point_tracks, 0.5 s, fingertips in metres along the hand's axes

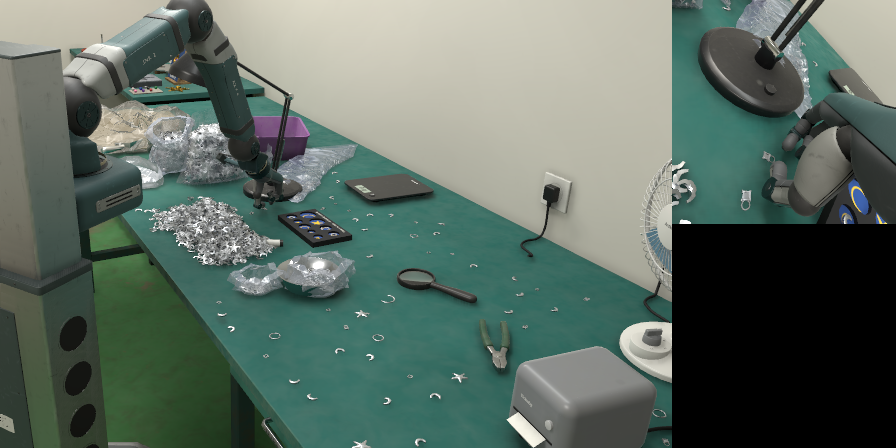R -183 -44 1915, -10 89 45, 63 -29 72, 8, tips 18 30 107, 18 63 108, 6 44 74. Base. Camera 715, 5 -92 -39
0: (269.0, 164.9, 1.861)
1: (262.7, 207.9, 1.905)
2: (270.1, 205.0, 1.925)
3 thumb: (0.018, 0.030, 0.107)
4 index: (0.018, 0.063, 0.108)
5 middle: (0.006, 0.044, 0.074)
base: (0.000, 0.000, 0.000)

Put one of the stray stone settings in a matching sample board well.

0: (267.1, 169.4, 1.871)
1: (261.3, 212.1, 1.914)
2: (268.0, 209.4, 1.933)
3 thumb: (0.018, 0.032, 0.106)
4 index: (0.018, 0.061, 0.108)
